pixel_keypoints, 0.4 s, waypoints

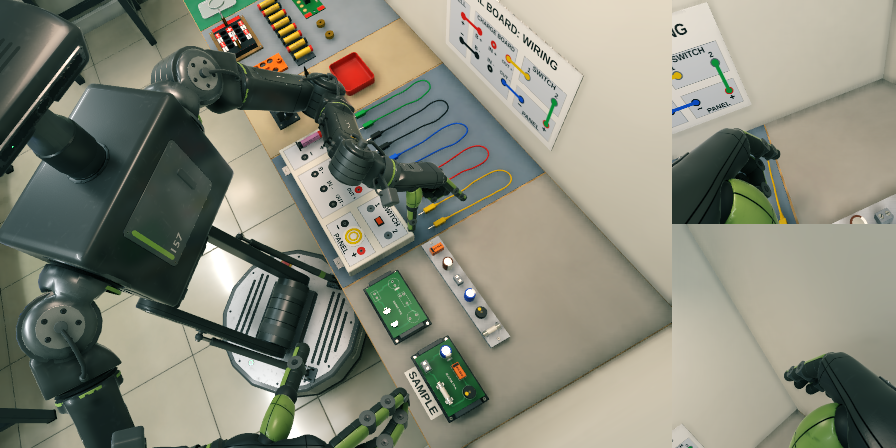R 11 158 454, 52 -61 60, 84 28 -46, 96, tips 15 -12 123, 21 106 124, 4 106 125, -13 107 122, -28 104 102. L 201 -26 873, 41 65 65, -86 51 3, 72, tips 15 12 123, 16 -105 124, 6 -43 75, -10 -40 67, -21 -39 60. Camera 1749, -20 -41 -89

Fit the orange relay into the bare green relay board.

R440877500 L576428514570508515609474521t500500500i500500500m500500500r500500500l500500500
